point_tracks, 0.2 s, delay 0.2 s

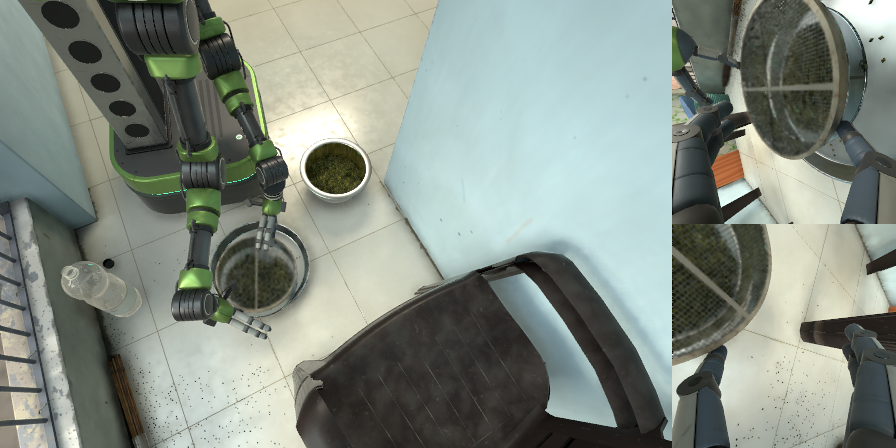R -241 275 1119, 62 45 65, 64 19 -74, 126, tips 0 -74 146, 12 74 147, -12 74 147. L -214 55 1241, -16 97 17, 6 -16 98, 114, tips 0 68 145, 12 -63 147, -12 -63 147. Camera 1290, 4 -41 -91
0: (215.2, 307.3, 1.041)
1: (237.7, 311.3, 1.173)
2: (262.9, 330.6, 1.065)
3: (0.000, -0.074, 0.146)
4: (0.012, 0.074, 0.147)
5: (-0.012, 0.074, 0.147)
10: (271.6, 202.8, 1.220)
11: (271.2, 236.3, 1.307)
12: (261.3, 245.1, 1.175)
13: (0.000, 0.068, 0.145)
14: (0.012, -0.063, 0.147)
15: (-0.012, -0.063, 0.147)

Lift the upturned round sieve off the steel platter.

0: (219.8, 291.0, 1.068)
1: (241.9, 297.2, 1.199)
2: (264.6, 317.2, 1.088)
3: (0.000, -0.076, 0.145)
10: (282.3, 188.3, 1.214)
11: (277.9, 223.7, 1.289)
12: (267.9, 228.2, 1.173)
13: (0.000, 0.059, 0.147)
